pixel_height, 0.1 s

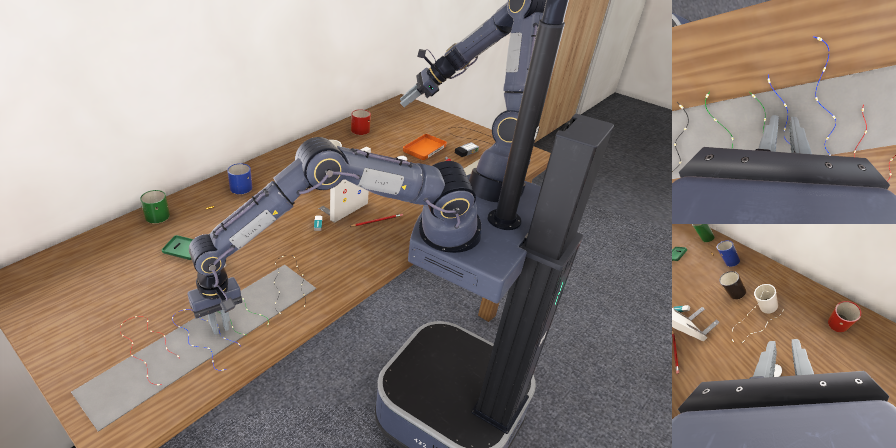R 241 791 1732, -71 70 4, 5 0 100, 22. L -267 989 890, 1 100 -1, -89 0 -46, 16. Base. Camera 1011, 1 61 80, 100 -1 0

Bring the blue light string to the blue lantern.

R404100220500500500500 L220326020 B500500500
